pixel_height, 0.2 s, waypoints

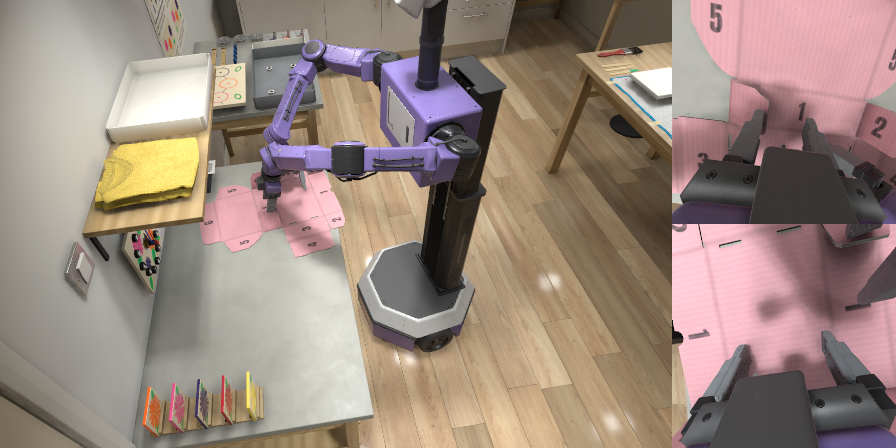R -234 1130 1195, 13 91 -40, -95 0 -31, 94. L -296 1093 1096, -24 97 1, -29 -8 95, 52. Base. Camera 1150, -4 74 67, 100 6 0

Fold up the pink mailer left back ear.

R290190012500500500501 L269205025500500502500 B500500501
